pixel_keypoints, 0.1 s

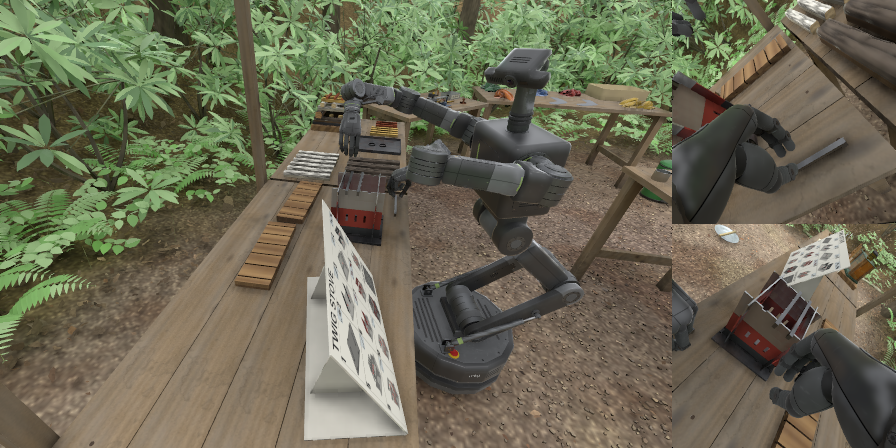R 67 -272 1159, -3 82 57, -5 56 -82, 15, tips 15 32 125, 21 62 126, 5 61 125, -12 62 121, -28 64 109. L 247 -122 1228, -8 82 57, 98 16 -9, 14, tips 15 -32 125, 24 -61 125, 7 -61 126, -10 -40 66, -21 -39 59. Base. Camera 644, 4 -83 -56

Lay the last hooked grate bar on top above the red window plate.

R519343500517389500517394500t500500500m500500500r500500500l500500500 L565420511565462510554459511t500504500i500496500m500496500r499500500l500500500 B500500500
